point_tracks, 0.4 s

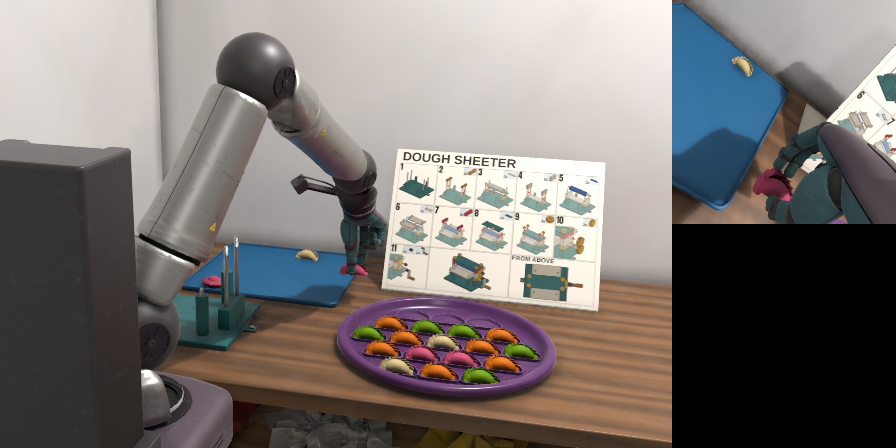R 35 76 1408, -3 96 29, 22 -27 94, 27, tips 15 25 124, 23 68 125, 6 67 125, -10 41 61, -22 40 55. Base. Camera 547, 3 -96 -28
0: (355.5, 201.9, 1.374)
1: (350.7, 266.9, 1.386)
2: (355.7, 258.9, 1.431)
3: (0.015, 0.025, 0.124)
4: (0.023, 0.068, 0.125)
5: (0.006, 0.067, 0.125)
6: (-0.010, 0.041, 0.061)
7: (-0.022, 0.040, 0.055)
base: (0.000, 0.000, 0.000)

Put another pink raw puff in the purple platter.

0: (409.9, 220.2, 1.326)
1: (404.9, 286.1, 1.344)
2: (407.1, 280.0, 1.375)
3: (0.016, 0.029, 0.123)
4: (0.023, 0.065, 0.125)
7: (-0.021, 0.039, 0.056)
